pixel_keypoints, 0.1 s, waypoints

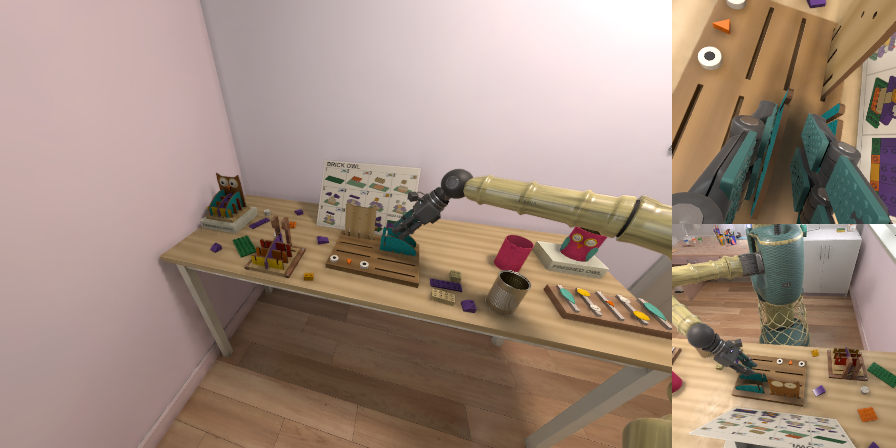R 231 19 797, -55 60 59, 30 -51 80, 24. Base. Head -8 33. Camera 572, 0 -84 -54

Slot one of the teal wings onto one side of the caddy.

R590475499563512499564502499 E503502
